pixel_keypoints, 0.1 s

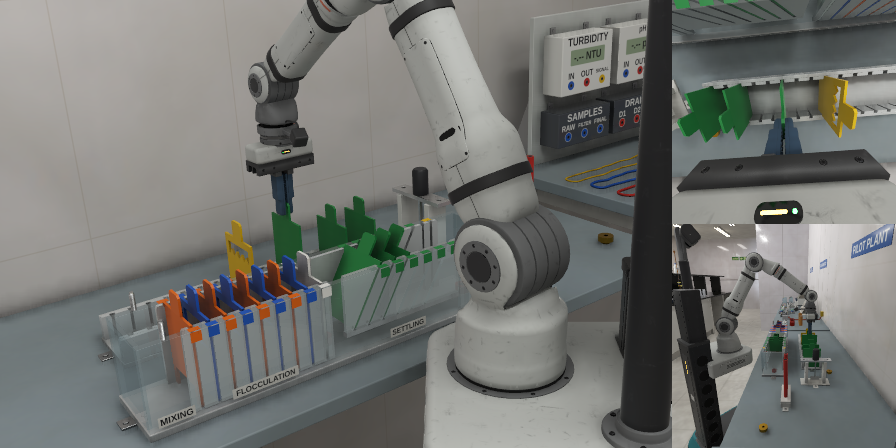R -92 -30 1395, 6 94 35, -83 24 -50, 3. Base. Camera 1422, -7 -94 -35

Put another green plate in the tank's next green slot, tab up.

R439331486449429486441432487 B500500500
